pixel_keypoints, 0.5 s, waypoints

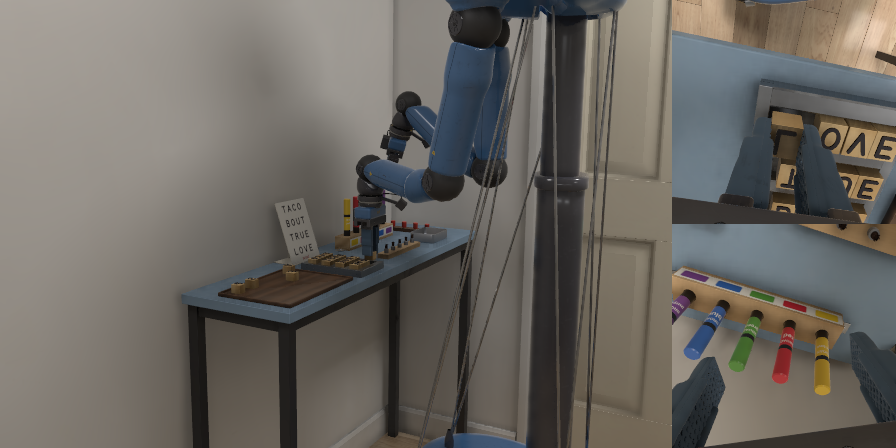R 156 -147 2442, -24 89 38, -11 36 -93, 94. L 93 71 2217, 0 98 18, -51 16 -85, 21. Base. Camera 531, 0 -98 -18

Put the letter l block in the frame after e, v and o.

R561370500 L533483502528550499537543505 B500500500
